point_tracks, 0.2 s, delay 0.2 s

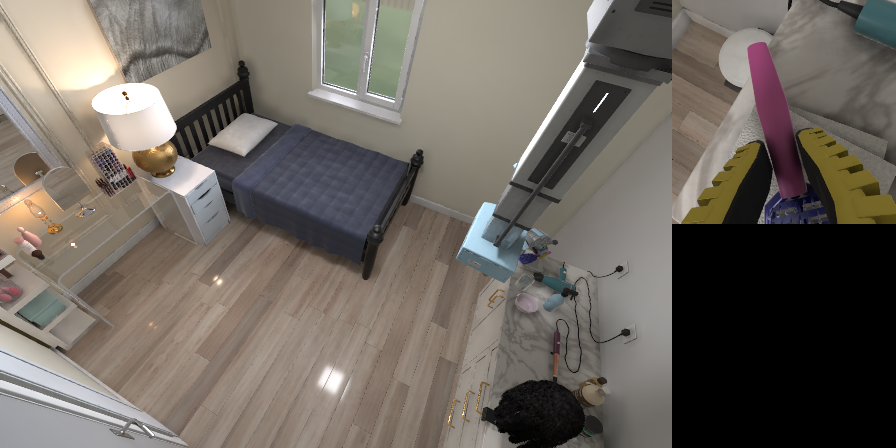R 1346 203 2083, 43 51 74, 26 71 -65, 21. Base. Camera 1792, 5 -64 -77
0: (539.2, 245.4, 1.994)
1: (536.3, 251.4, 2.096)
2: (540.5, 256.2, 2.070)
base: (0.000, 0.000, 0.000)

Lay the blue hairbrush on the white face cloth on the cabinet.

0: (538.8, 245.9, 1.999)
1: (536.6, 252.7, 2.097)
2: (539.3, 255.7, 2.080)
